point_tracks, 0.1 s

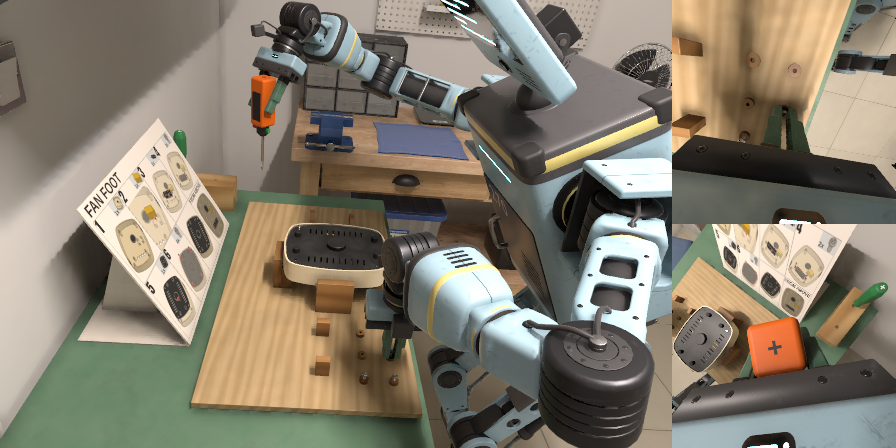R -166 -266 1117, -42 91 4, -77 -38 52, 42. L 97 218 866, -8 81 58, 100 5 5, 8. Base. Camera 1450, 9 -86 -50
0: (283.0, 54.7, 1.112)
1: (270.6, 107.7, 1.101)
2: (251.4, 100.7, 1.133)
10: (401.3, 298.6, 0.796)
11: (398.8, 349.1, 0.867)
12: (382.8, 348.5, 0.865)
base: (0.000, 0.000, 0.000)

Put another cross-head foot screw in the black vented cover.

0: (283.2, 54.2, 1.111)
1: (269.2, 106.7, 1.103)
2: (253.1, 100.7, 1.130)
10: (402.0, 294.6, 0.794)
11: (397.0, 345.4, 0.864)
12: (385.6, 344.9, 0.863)
